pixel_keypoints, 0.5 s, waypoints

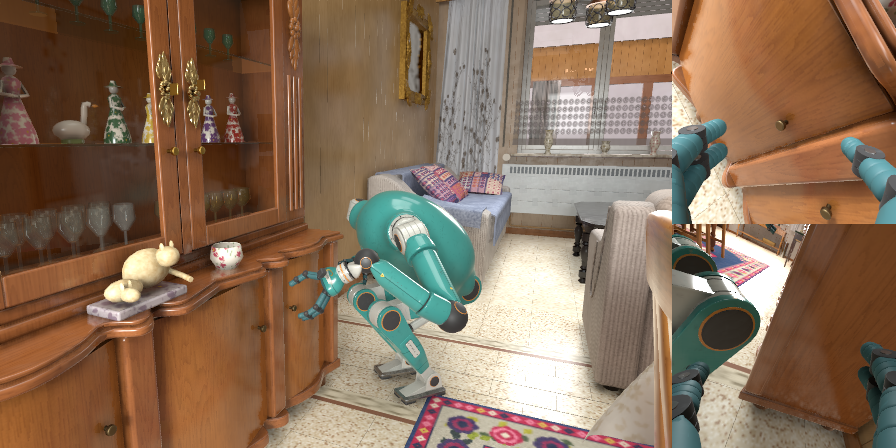R 67 231 2066, -42 43 -80, -86 -46 20, 126, tips 0 -75 146, 12 74 147, -12 74 147. L -110 224 1346, -85 50 16, -33 -75 58, 99, tips 0 59 146, 12 -57 147, -12 -58 147. Camera 652, 0 -98 -18

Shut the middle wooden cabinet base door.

done
